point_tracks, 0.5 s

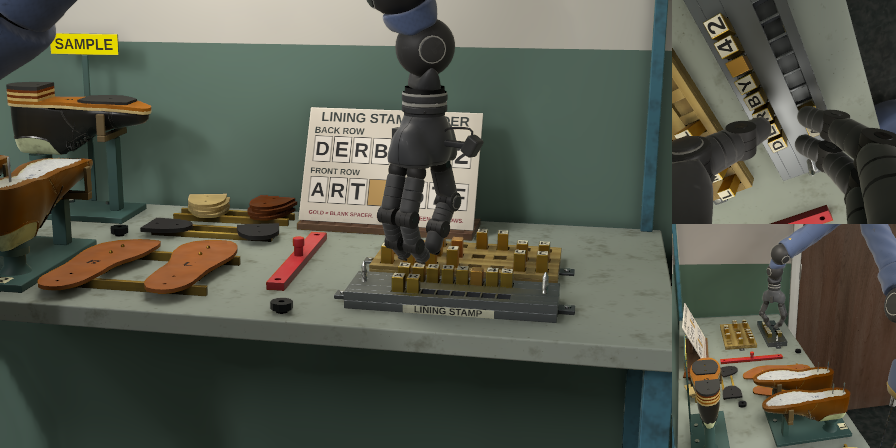R 118 25 1517, 1 97 25, -65 20 -73, 24, tips 0 -24 177, 15 22 178, -15 22 178. Base. Camera 1294, -1 -97 -25
0: (422.9, 154.6, 1.487)
1: (431.3, 238.4, 1.533)
2: (412.2, 245.2, 1.501)
3: (0.000, -0.024, 0.177)
4: (0.015, 0.022, 0.178)
5: (-0.015, 0.022, 0.178)
base: (0.000, 0.000, 0.000)

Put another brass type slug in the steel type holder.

0: (434.3, 149.0, 1.526)
1: (449.0, 234.3, 1.554)
2: (417.5, 233.6, 1.559)
3: (0.000, -0.023, 0.177)
5: (-0.015, 0.023, 0.179)
